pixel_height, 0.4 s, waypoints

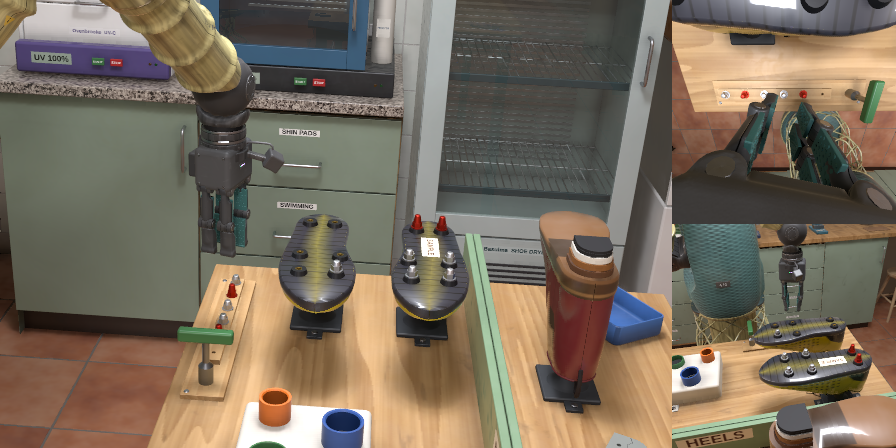R -134 604 1313, 1 100 0, -34 0 -94, 28. Camera 763, 2 40 92, 100 -5 0

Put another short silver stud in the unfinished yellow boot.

R223292067501465501500
